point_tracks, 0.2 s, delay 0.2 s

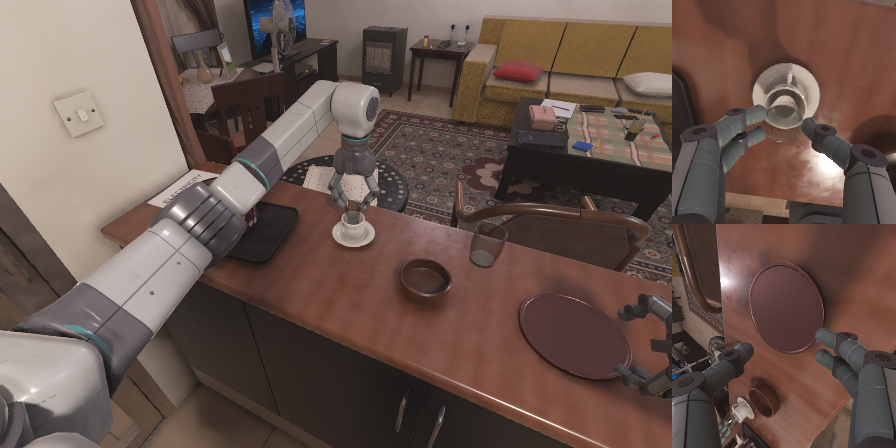R 428 173 491, 11 25 96, -12 96 -24, 61, tips 0 -39 146, 12 39 147, -12 39 147. L 42 -53 809, 1 76 65, 93 23 -28, 33, tips 0 25 146, 12 -25 147, -12 -25 147. Camera 1514, -3 -77 -64
0: (708.6, 350.9, 0.376)
1: (627.3, 313.3, 0.501)
2: (632.6, 371.5, 0.481)
3: (0.000, -0.039, 0.146)
4: (0.012, 0.039, 0.147)
5: (-0.012, 0.039, 0.147)
10: (353.9, 156.6, 0.730)
11: (363.0, 203.4, 0.802)
12: (342.0, 198.7, 0.816)
13: (0.000, 0.025, 0.146)
14: (0.012, -0.025, 0.147)
15: (-0.012, -0.025, 0.147)

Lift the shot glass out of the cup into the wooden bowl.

0: (708.6, 350.9, 0.376)
1: (627.4, 313.4, 0.501)
2: (632.8, 371.7, 0.481)
3: (0.000, -0.040, 0.145)
4: (0.012, 0.038, 0.147)
10: (354.1, 147.1, 0.716)
11: (360.3, 195.0, 0.789)
12: (344.9, 191.7, 0.800)
13: (0.000, 0.017, 0.143)
14: (0.012, -0.018, 0.145)
15: (-0.012, -0.017, 0.145)
